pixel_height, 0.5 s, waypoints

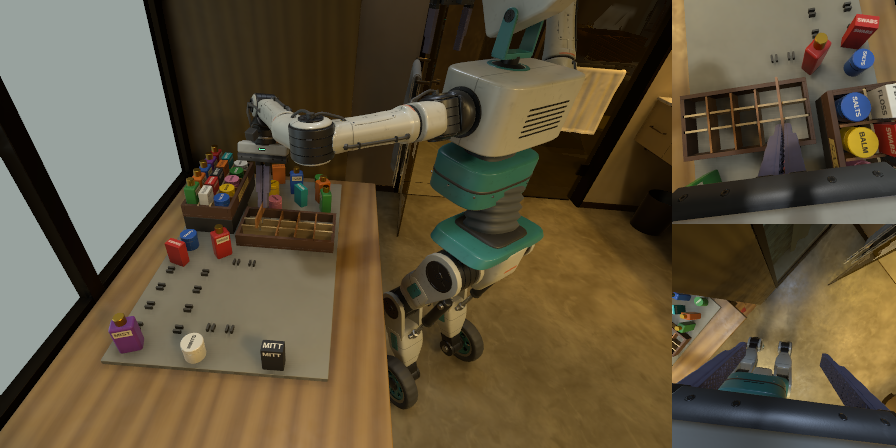R 351 222 1227, 0 100 0, 84 0 55, 128. L -168 575 829, -2 95 -31, -100 0 5, 3. Base. Camera 664, 4 61 79, 100 -6 0

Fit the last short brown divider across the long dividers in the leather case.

R442047442 L262204083500500500497
